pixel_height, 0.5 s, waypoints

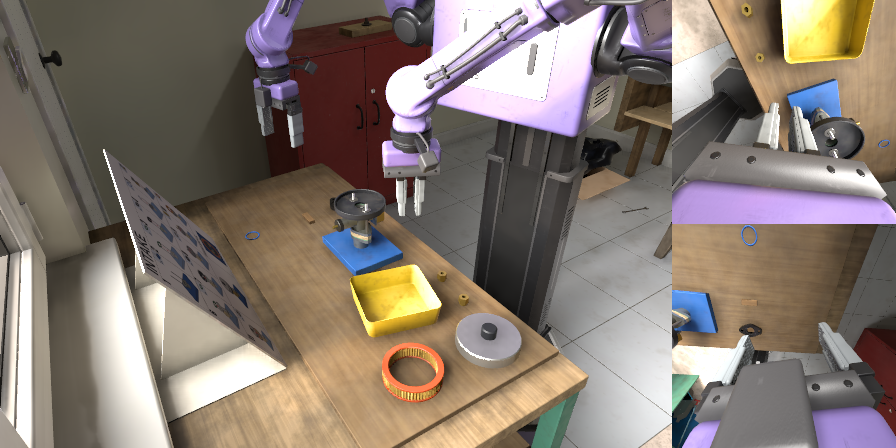R -146 414 1001, 0 100 0, -70 0 72, 94. L 108 462 746, 0 100 0, -100 0 2, 18. Base. Camera 606, -3 55 83, 100 6 0

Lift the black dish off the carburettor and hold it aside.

R281134193 L379178166501441501500 B500500500
